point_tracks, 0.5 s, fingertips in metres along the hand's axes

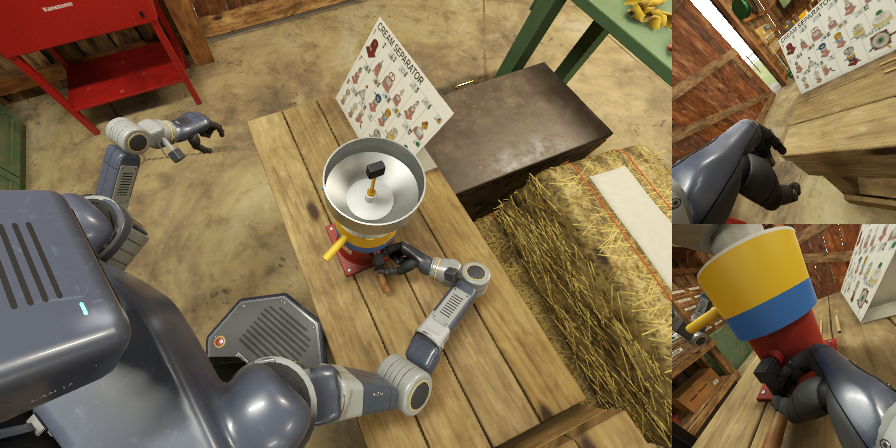R 121 113 830, -86 39 32, -31 -91 29, 8, tips 15 33 125, 24 57 125, 6 54 125, -10 43 56, -22 42 51. L -358 -242 891, 17 19 97, -59 81 -6, 28, tips 15 -17 125, 15 -77 126, 6 -43 74, -10 -41 66, -21 -39 59. Base. Camera 864, -1 -40 -92
0: (420.7, 248.4, 0.791)
1: (380.8, 269.2, 0.826)
2: (377.2, 259.6, 0.834)
3 thumb: (0.015, 0.033, 0.125)
4 index: (0.024, 0.057, 0.125)
5 middle: (0.006, 0.054, 0.125)
6 ring: (-0.010, 0.043, 0.056)
7 little: (-0.022, 0.042, 0.051)
10: (187.5, 119.3, 0.775)
11: (208.5, 147.1, 0.889)
12: (218.5, 134.4, 0.892)
13 thumb: (0.015, -0.017, 0.125)
14 index: (0.015, -0.077, 0.126)
15 middle: (0.006, -0.043, 0.074)
16 ring: (-0.010, -0.041, 0.066)
17 little: (-0.021, -0.039, 0.059)
base: (0.000, 0.000, 0.000)

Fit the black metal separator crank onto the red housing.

0: (420.0, 247.6, 0.792)
1: (380.9, 270.2, 0.825)
2: (376.2, 257.6, 0.836)
3 thumb: (0.015, 0.030, 0.125)
4 index: (0.024, 0.062, 0.125)
5 middle: (0.006, 0.063, 0.125)
10: (187.5, 119.3, 0.775)
11: (208.5, 147.1, 0.889)
12: (218.5, 134.3, 0.892)
13 thumb: (0.015, -0.018, 0.125)
base: (0.000, 0.000, -0.001)
